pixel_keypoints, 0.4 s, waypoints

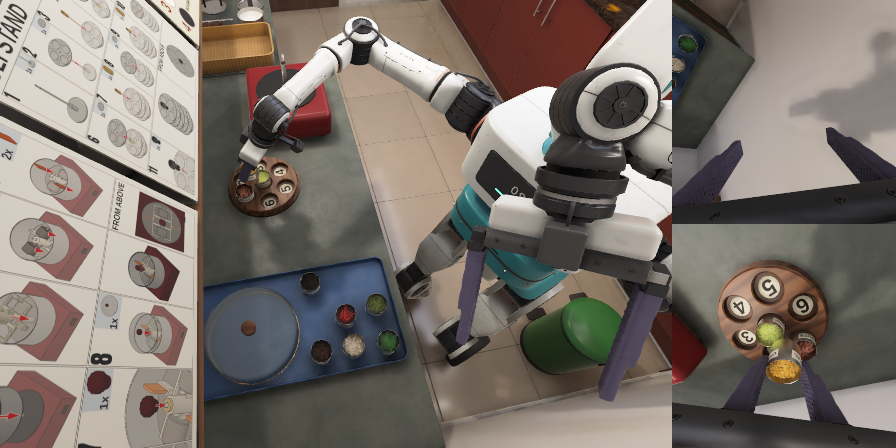R -243 -151 972, -40 33 85, -35 81 -48, 49. L 212 143 381, -5 94 33, 83 22 -51, 128. Base. Camera 884, 2 -50 -86

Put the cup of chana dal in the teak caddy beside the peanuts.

R406373527404395522394417528 L719543500 B500500500
